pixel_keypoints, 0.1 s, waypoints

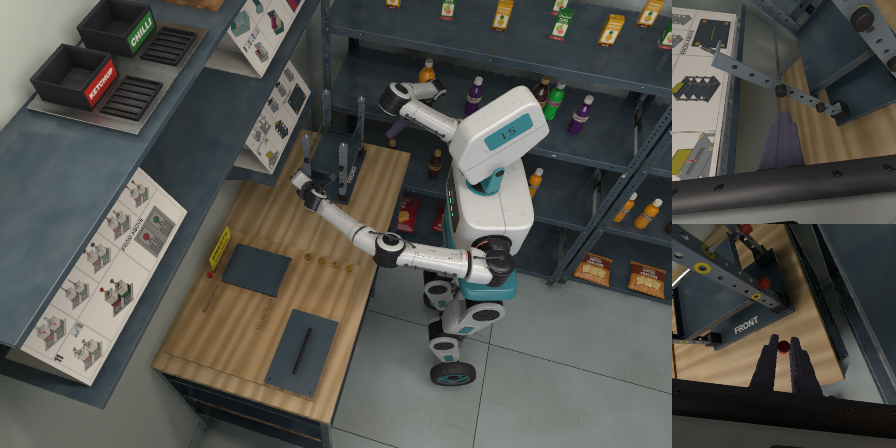R 219 -357 2140, -57 53 63, 62 -24 75, 17. L -124 -189 1938, -23 -45 86, 68 56 47, 0. Base. Camera 1727, -1 -55 -83

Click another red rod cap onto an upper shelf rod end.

R571332500550362502553363496 L471439500467423500463418500 B500500500
